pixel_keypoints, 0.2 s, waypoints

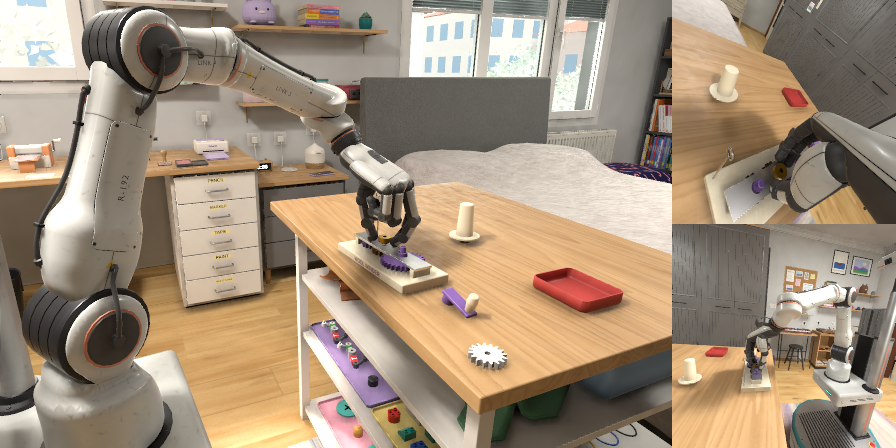R 103 21 969, 0 95 30, 89 14 -43, 32, tips 21 40 176, 34 93 178, 9 93 178, -14 57 94, -30 55 84. Base. Camera 393, 0 -95 -32

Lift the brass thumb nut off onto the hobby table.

R550430500538511498557516502t500505500i500496500m500495500r500500500l500500500 B500500500
